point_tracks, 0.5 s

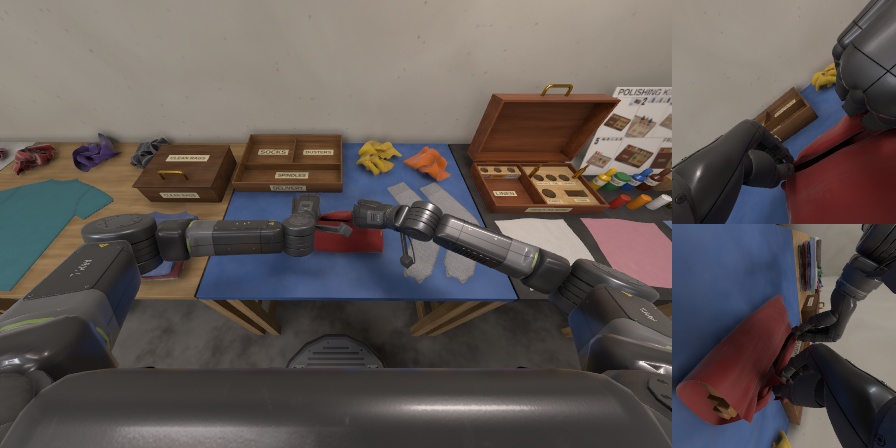R 84 -22 686, 1 -16 99, -100 -1 1, 0, tips 17 44 125, 21 57 125, 3 50 127, -12 47 122, -27 48 110. L -64 -29 694, 0 24 97, 0 97 -24, 0, tips 15 -40 125, 21 -53 126, 4 -49 125, -12 -47 122, -27 -49 110. Base. Head 0 54. Camera 623, 0 -58 -82
0: (368.0, 221.5, 0.568)
1: (365.8, 215.7, 0.686)
2: (359.3, 215.6, 0.686)
3: (0.017, 0.044, 0.125)
4: (0.021, 0.057, 0.125)
5: (0.003, 0.050, 0.127)
6: (-0.012, 0.047, 0.122)
7: (-0.027, 0.048, 0.110)
10: (310.0, 200.6, 0.577)
11: (314.2, 216.8, 0.691)
12: (314.3, 210.6, 0.696)
13: (0.015, -0.040, 0.125)
14: (0.021, -0.053, 0.126)
15: (0.004, -0.049, 0.125)
16: (-0.012, -0.047, 0.122)
17: (-0.027, -0.049, 0.110)
base: (0.000, 0.000, 0.000)
head: (0.000, 0.951)

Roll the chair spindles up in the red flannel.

0: (368.2, 230.8, 0.563)
1: (366.1, 219.3, 0.679)
2: (359.5, 219.2, 0.679)
3: (0.017, 0.067, 0.116)
4: (0.020, 0.047, 0.121)
5: (0.005, 0.041, 0.122)
10: (309.3, 206.4, 0.570)
11: (313.8, 220.0, 0.685)
12: (313.9, 213.4, 0.689)
13: (0.017, -0.062, 0.116)
14: (0.020, -0.038, 0.120)
15: (0.004, -0.043, 0.122)
16: (-0.012, -0.048, 0.122)
